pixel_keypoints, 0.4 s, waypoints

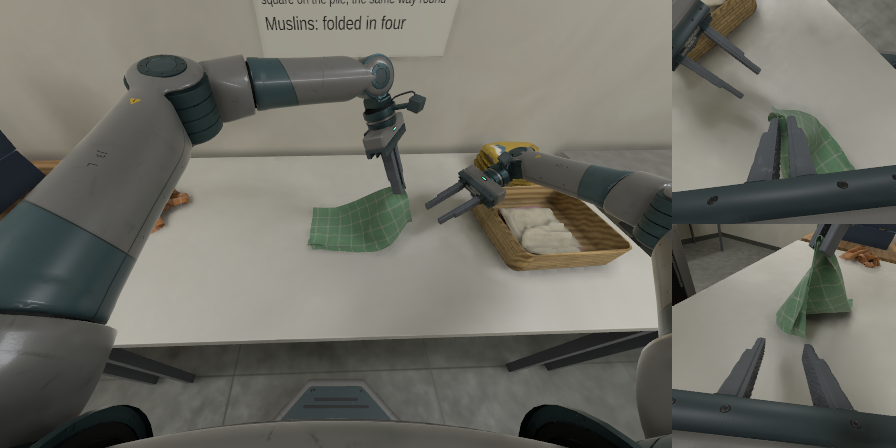R 295 -35 680, -84 52 15, -34 -71 62, 51. L 163 -95 597, 37 74 56, -49 67 -57, 10. Base. Head 0 49. Camera 576, 0 -66 -75

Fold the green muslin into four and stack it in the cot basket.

R630443515605491507589467504 L551376508559446506563440496 B500500500 E500499
